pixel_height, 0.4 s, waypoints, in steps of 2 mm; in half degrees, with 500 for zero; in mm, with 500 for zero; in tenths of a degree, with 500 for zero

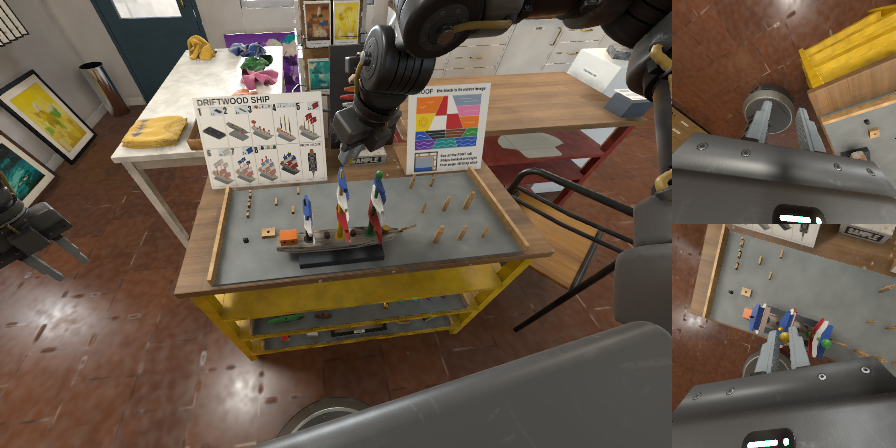R 26 314 444, -25 91 33, 80 0 60, 15. L -530 456 275, 12 99 -8, 55 0 84, 35. Base. Camera 1457, 0 76 65, 100 0 0

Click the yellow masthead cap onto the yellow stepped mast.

R346163564499500500485 L068265501500500500500 B500500500
